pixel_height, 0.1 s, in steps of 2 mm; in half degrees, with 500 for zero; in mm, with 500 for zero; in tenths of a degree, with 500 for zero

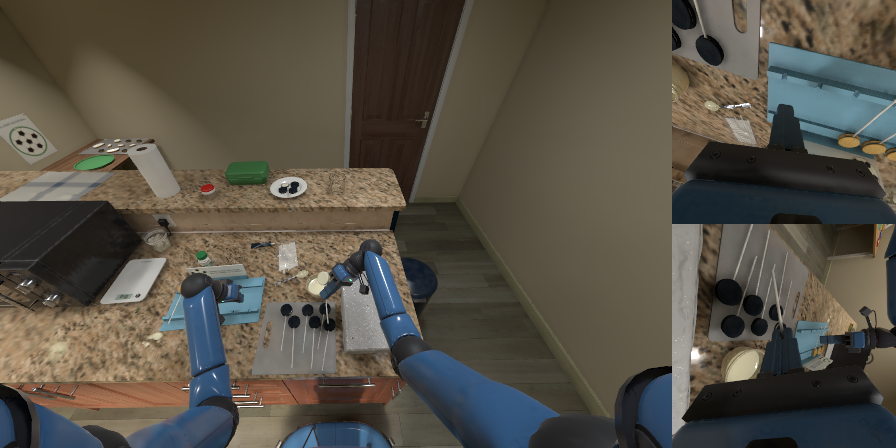R -38 714 394, -68 65 -34, -51 -75 -41, 3. L -353 763 406, 15 93 34, -98 18 -5, 0. Base. Camera 1776, 0 69 72, 100 0 0

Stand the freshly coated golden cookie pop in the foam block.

R329298533529486516503 L222299498489496527500 B500500500
